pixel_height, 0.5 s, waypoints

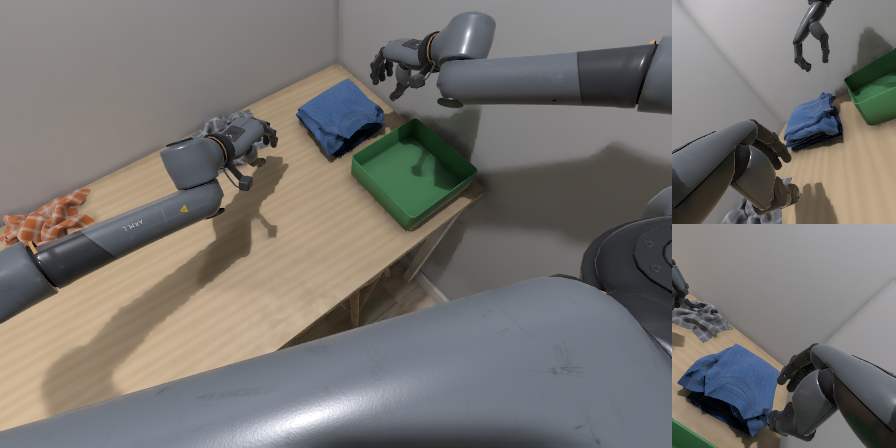R 115 474 595, -12 98 18, -58 -22 78, 37, tips 17 20 123, 26 73 125, 6 74 125, -15 73 121. L -163 552 474, 15 93 33, -37 36 -86, 30, tips 17 -24 123, 26 -70 125, 6 -70 124, -15 -70 121. Base. Camera 660, 0 89 46, 100 0 0

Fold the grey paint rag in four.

R386085187500500500499t500500500i500500500r500500500 L258150112498496502499t500500500i500501499m500500500r500500500 B500500500
